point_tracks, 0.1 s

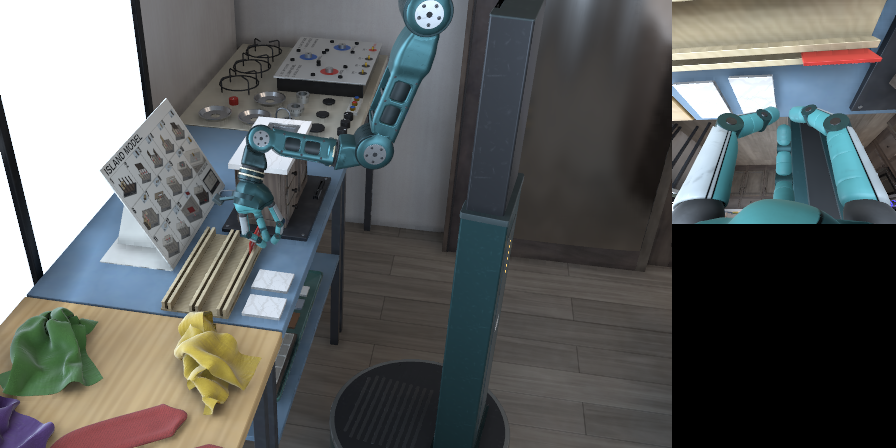R -166 35 1846, 25 85 46, 68 -50 54, 15, tips 0 -15 153, 14 8 152, -14 8 153. Base. Camera 1120, 1 -84 -54
0: (251.2, 194.5, 1.791)
1: (260.8, 241.5, 1.837)
2: (271.5, 234.1, 1.856)
3: (0.000, -0.015, 0.153)
4: (0.014, 0.008, 0.152)
5: (-0.014, 0.008, 0.153)
base: (0.000, 0.000, 0.000)

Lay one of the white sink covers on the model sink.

0: (250.2, 195.0, 1.791)
1: (259.9, 241.9, 1.837)
2: (270.8, 234.3, 1.856)
5: (-0.015, 0.008, 0.153)
base: (-0.049, 0.002, -0.067)
